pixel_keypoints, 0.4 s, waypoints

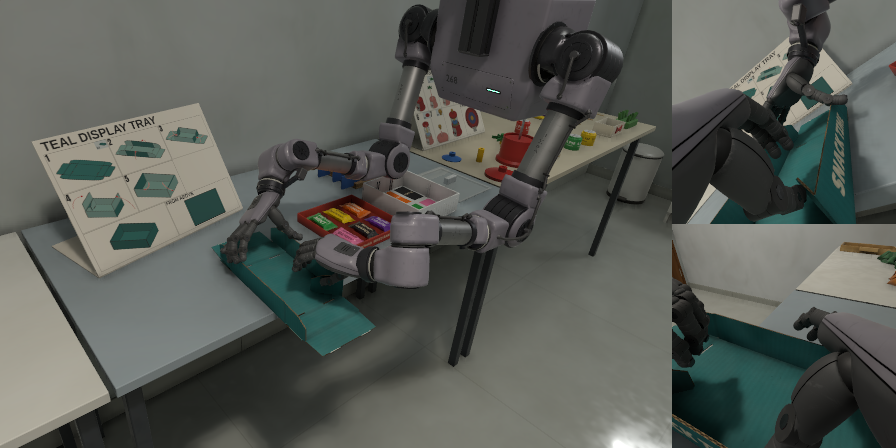R -138 65 1039, 31 95 5, -67 26 -70, 96, tips 15 -38 106, 29 132 105, 5 133 106, -19 133 102, -45 126 80. L -41 95 969, -53 54 65, 66 75 -8, 38, tips 15 -20 124, 23 -73 125, 5 -73 125, -13 -74 122, -34 -74 109. Base. Camera 1378, 6 -87 -49

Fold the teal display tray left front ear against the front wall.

R419466501456532501416556501t500499500i499500501m500500500r500499500l499502496 L511512525491571527475542529t500499501i500500500m500499500r500499500l500500500 B500500500
